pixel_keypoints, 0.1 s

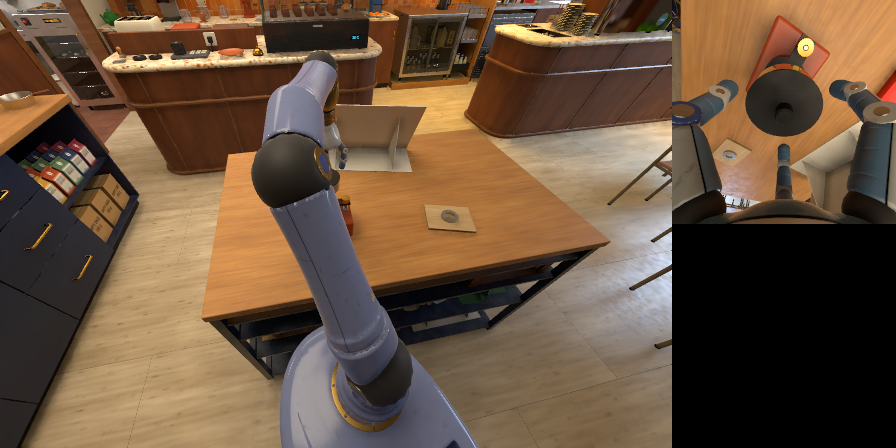R -33 -144 694, 0 67 74, -13 -73 67, 108, tips 0 -62 147, 53 31 146, -53 31 146. Base. Head -30 48. Camera 644, 0 -67 -74

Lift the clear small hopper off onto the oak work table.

R486373522490453521485412518t500500500i500500500m500500500 B500500500
